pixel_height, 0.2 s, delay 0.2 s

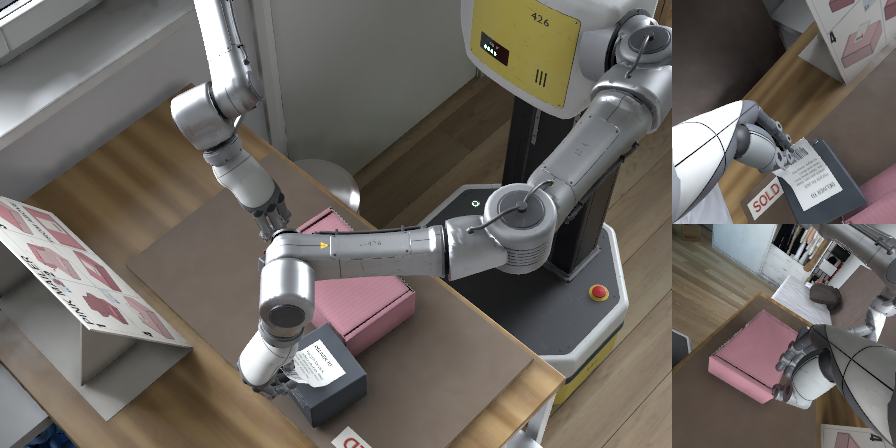R -167 1425 1018, 6 100 4, 64 -1 -76, 20, tips 16 33 134, 25 69 135, 7 68 135, -12 69 131. L -135 1449 742, 34 91 23, 76 -41 51, 0, tips 18 -45 134, 25 -58 136, 7 -59 136, -11 -55 132. Base. Camera 1591, -3 82 57, 100 4 0

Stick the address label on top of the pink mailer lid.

R268216166500500500501t500500500i500500500m500500500r500500500 L280345195499524497500t501488496i499505497m500502498r500502500 B500500500
